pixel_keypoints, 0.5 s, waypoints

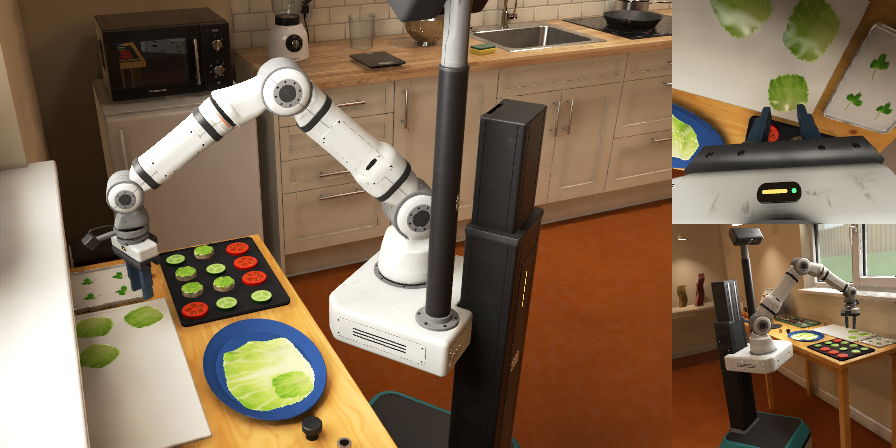R -408 136 1488, 2 89 45, -70 -31 64, 37. Base. Camera 870, -1 -89 -45

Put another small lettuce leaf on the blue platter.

R299558521315638520301622519 B500500500
